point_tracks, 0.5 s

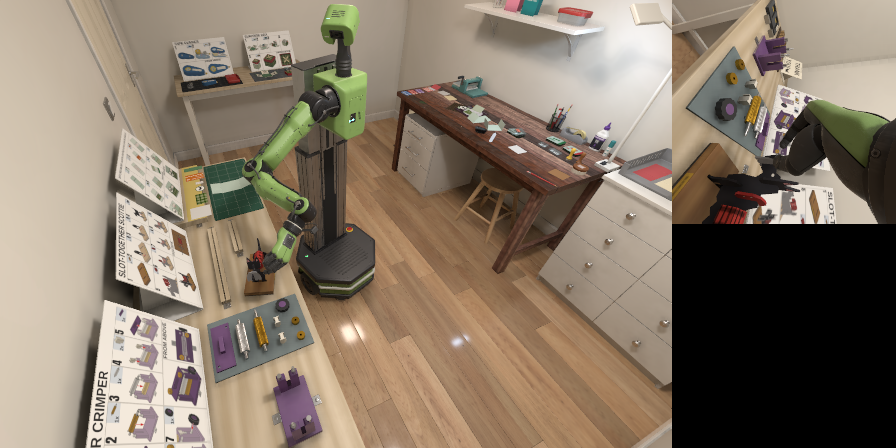R -224 141 1010, -73 59 34, 11 60 -79, 6, tips 15 32 124, 15 62 126, 6 44 74, -10 40 66. Base. Camera 940, 0 -73 -69
0: (291.0, 245.4, 0.969)
1: (266.1, 263.7, 1.021)
2: (265.6, 269.4, 1.000)
3: (0.015, 0.032, 0.124)
4: (0.015, 0.062, 0.126)
5: (0.006, 0.044, 0.074)
6: (-0.010, 0.040, 0.066)
base: (0.000, 0.000, 0.000)

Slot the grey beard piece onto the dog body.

0: (301.1, 227.8, 0.966)
1: (271.4, 239.2, 1.022)
2: (271.6, 252.8, 0.980)
3: (0.015, 0.010, 0.124)
4: (0.015, 0.084, 0.126)
5: (0.006, 0.043, 0.073)
6: (-0.010, 0.040, 0.065)
